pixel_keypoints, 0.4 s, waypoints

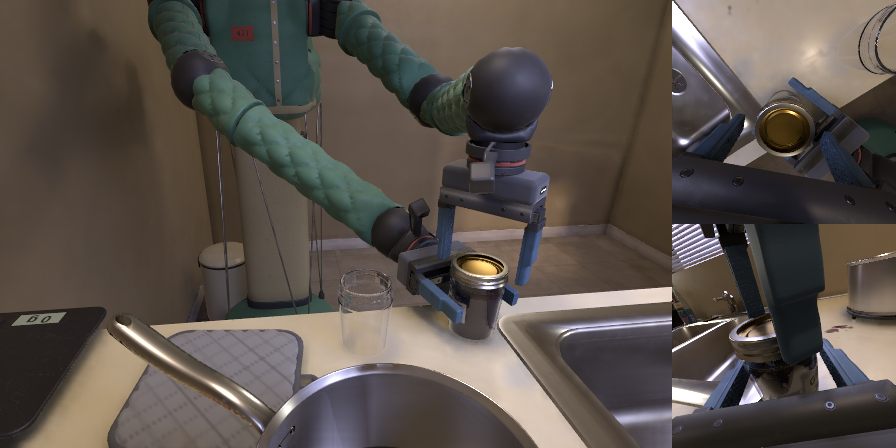R 191 103 541, 42 41 -81, -91 17 -38, 82. L 186 47 531, 1 92 39, -74 -25 62, 93. Camera 360, -1 -92 -39

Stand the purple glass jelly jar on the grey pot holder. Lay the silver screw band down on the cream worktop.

R590551501662608488626626516 L655420501617543479671569526
